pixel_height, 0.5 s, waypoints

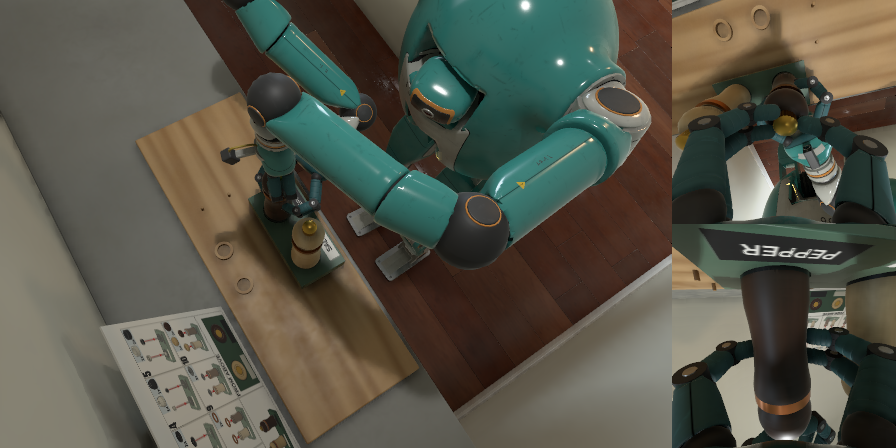R -35 911 371, -65 27 -71, 73 -1 -68, 42, tips 0 -33 131, 12 26 130, -12 26 130. L -29 823 381, -1 100 -1, -26 1 96, 19, tips 0 22 130, 12 -12 131, -12 -16 130. Base. Camera 1010, 8 94 34, 100 -9 0

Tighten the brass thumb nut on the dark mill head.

R273201097500499500485t500512496i500490496m500491496 L275177186500508500483t500486493i500509494m500511495 B500500500
